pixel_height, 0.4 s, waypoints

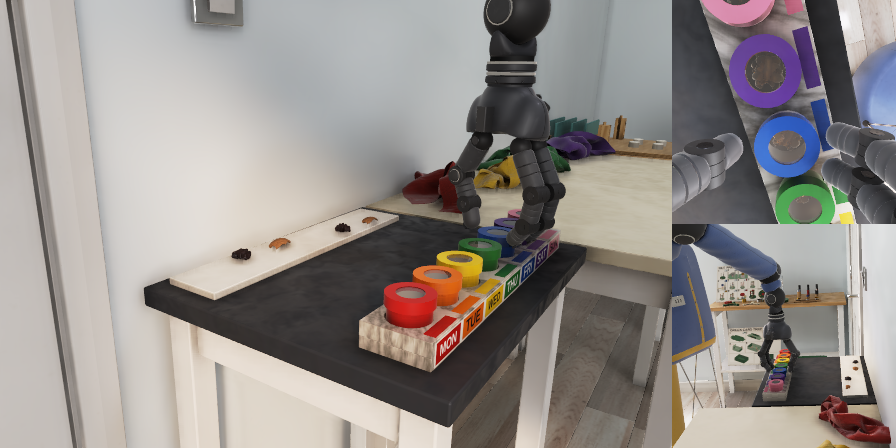R 217 202 706, 0 100 0, 57 0 -82, 62, tips 0 -43 177, 15 41 178, -15 41 178. Camera 274, 0 28 96, 100 -1 0

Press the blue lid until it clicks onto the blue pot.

R497212084500500500468t500518500i500483501m500482500
